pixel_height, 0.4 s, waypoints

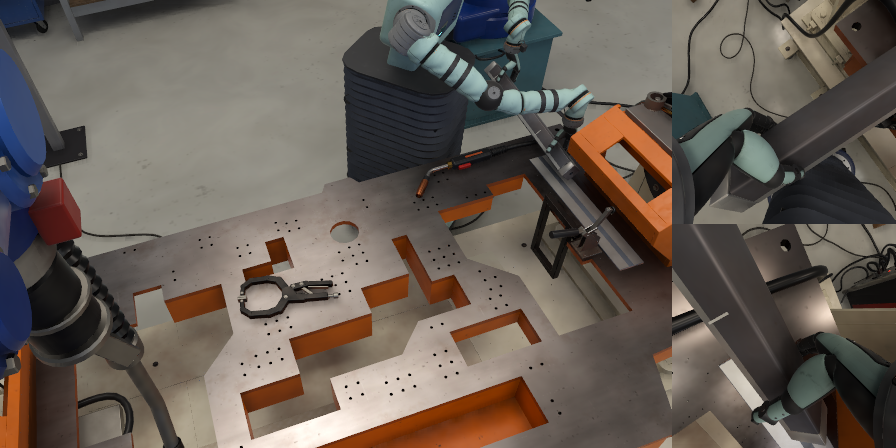R 637 1388 1503, -55 72 -42, 66 69 31, 75, tips 13 -4 104, 17 83 105, 3 83 105. L 522 1346 1850, -58 70 -42, -64 -71 -30, 43, tips 12 -16 104, 16 -72 105, 2 -72 106. Base. Camera 1435, -5 75 66, 100 6 0

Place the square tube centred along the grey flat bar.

R554153047499500499501t500499500i500501500m500500500 L502080094500500500485t505462484i500533492m501521495 B500501500
